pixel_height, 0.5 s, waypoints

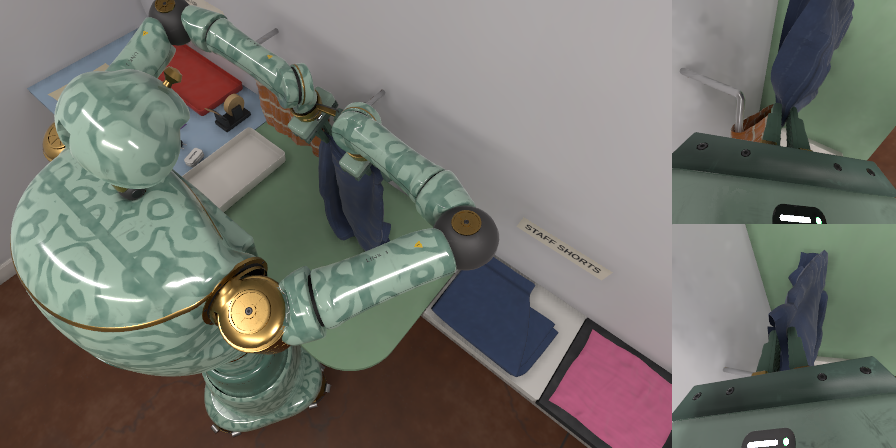R 75 736 587, 19 93 31, -61 36 -70, 12. L -26 729 679, 29 93 25, -60 37 -71, 9. Base. Camera 1129, 0 86 51, 100 1 0

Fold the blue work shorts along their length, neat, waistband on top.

R369166393501500499494 L326134401501500499497 B500500500
